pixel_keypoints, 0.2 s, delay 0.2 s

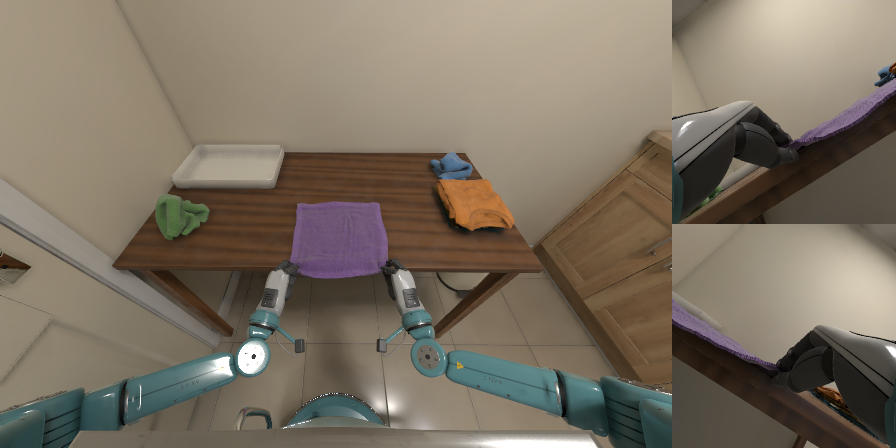R 135 126 611, -21 -23 95, 0 -97 -24, 0, tips 13 38 125, 22 49 125, 6 53 127. L -115 126 611, 21 -23 95, 0 97 23, 0, tips 16 -38 126, 22 -53 127, 6 -48 125. Base. Head 0 49. Camera 1352, 0 -66 -75

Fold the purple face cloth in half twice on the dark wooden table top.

R571597494548571495548560496t507542477i496474485m499484491 L435597495457570497457560498t505458477i496530484m499512493 E501500
